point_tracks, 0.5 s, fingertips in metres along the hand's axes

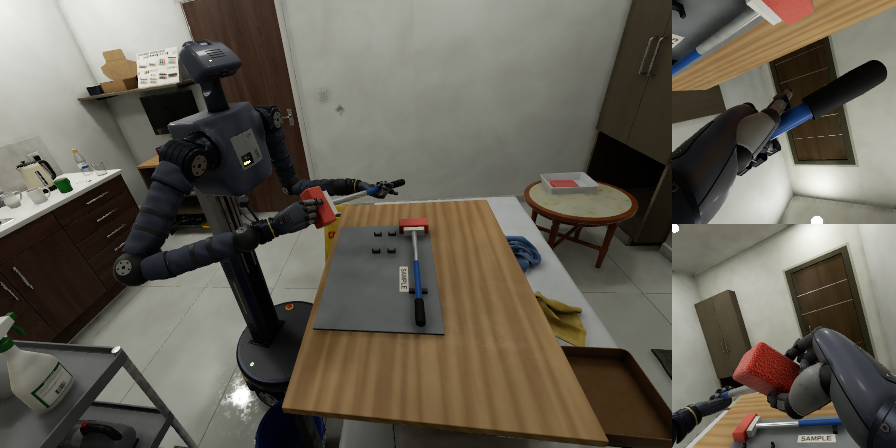R -61 -54 931, 65 -22 73, 64 -37 -68, 24, tips 15 19 124, 16 71 125, 6 45 63, -10 42 56, -22 41 51. L 222 -177 1186, 71 -56 -42, -57 -81 11, 0, tips 64 -97 79, 22 -39 61, 6 -39 53, -12 -37 47, -28 -41 61. Base. Camera 1583, -14 -85 -51
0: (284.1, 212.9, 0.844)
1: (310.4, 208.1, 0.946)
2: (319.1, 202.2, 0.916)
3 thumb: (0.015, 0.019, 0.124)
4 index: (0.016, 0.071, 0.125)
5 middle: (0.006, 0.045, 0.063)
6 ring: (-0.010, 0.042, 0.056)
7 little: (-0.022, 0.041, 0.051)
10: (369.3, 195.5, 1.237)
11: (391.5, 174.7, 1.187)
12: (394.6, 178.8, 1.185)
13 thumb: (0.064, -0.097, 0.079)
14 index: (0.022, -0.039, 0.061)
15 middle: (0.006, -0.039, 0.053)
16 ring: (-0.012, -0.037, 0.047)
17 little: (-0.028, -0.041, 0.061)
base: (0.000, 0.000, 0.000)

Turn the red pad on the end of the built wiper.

0: (284.2, 213.1, 0.844)
1: (311.7, 206.3, 0.941)
2: (318.2, 204.6, 0.921)
3 thumb: (0.020, 0.060, 0.109)
4 index: (0.021, 0.031, 0.107)
6 ring: (-0.010, 0.043, 0.056)
7 little: (-0.021, 0.041, 0.051)
10: (369.0, 195.3, 1.234)
11: (391.6, 174.7, 1.187)
12: (394.7, 178.9, 1.185)
13 thumb: (0.064, -0.096, 0.080)
14 index: (0.022, -0.041, 0.058)
15 middle: (0.005, -0.044, 0.053)
16 ring: (-0.013, -0.041, 0.046)
17 little: (-0.029, -0.043, 0.059)
